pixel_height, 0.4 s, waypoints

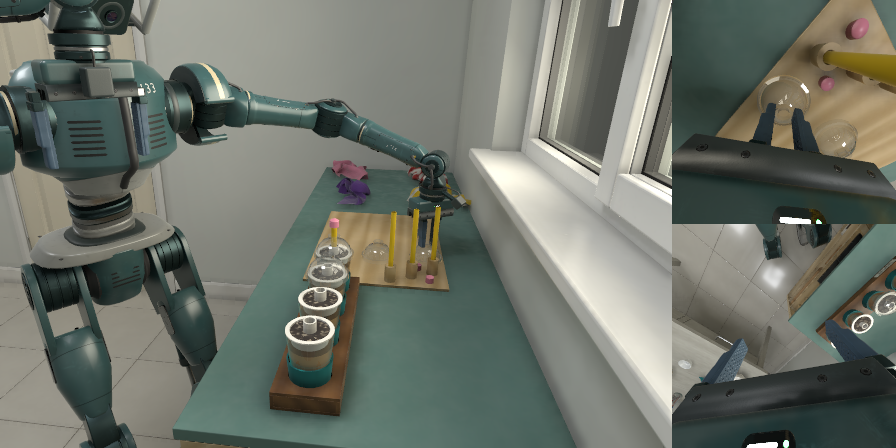R -325 139 625, 0 100 0, 70 0 72, 110. L 247 471 1107, -1 100 0, -92 -1 -39, 24. Base. Camera 530, 1 36 93, 100 -1 0

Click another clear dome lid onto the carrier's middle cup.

L427230091500500500477 B500500500
